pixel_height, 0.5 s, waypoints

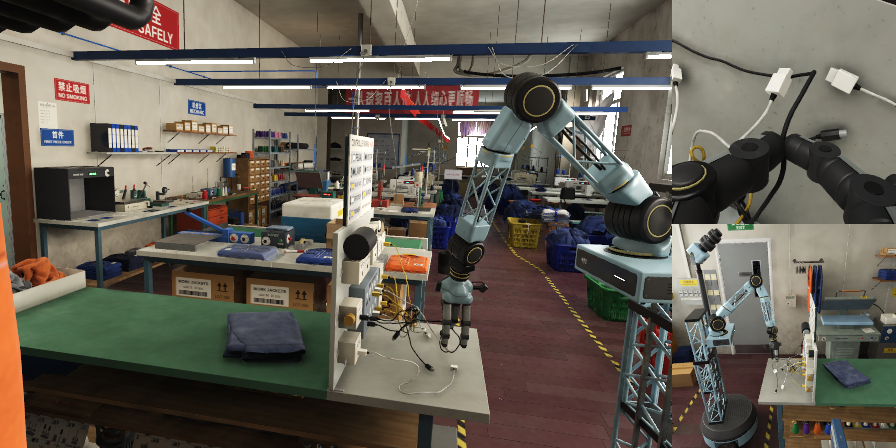R 379 546 1498, -7 95 31, 5 31 -95, 0, tips 0 -10 176, 30 96 176, 0 8 179, -30 95 176. Base. Camera 702, 0 15 99, 100 -3 0

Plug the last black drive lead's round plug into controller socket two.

R451316178495505498500t500515493i500499500m500476488r500500500 B500500500
